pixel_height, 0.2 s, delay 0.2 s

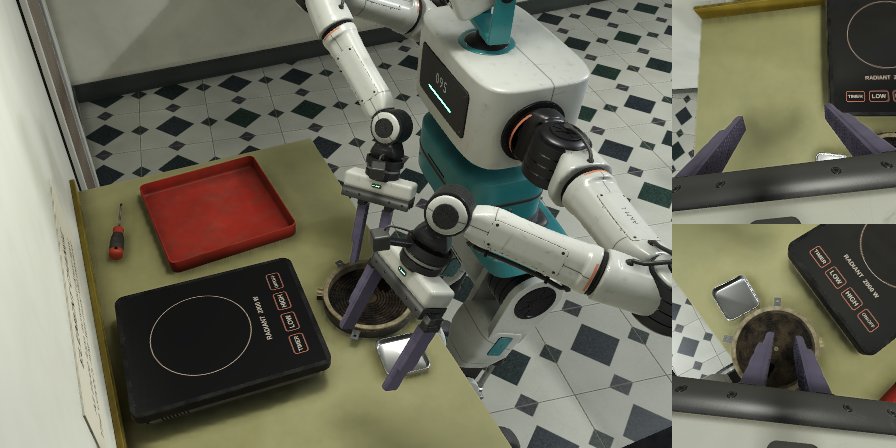R 59 910 894, -17 90 -41, -92 1 40, 30. L 54 824 615, -40 88 -25, -46 4 88, 120. Base. Camera 1035, 0 68 74, 100 0 0

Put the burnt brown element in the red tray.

R369259123500497501500 L373351211499500499501 B500500500
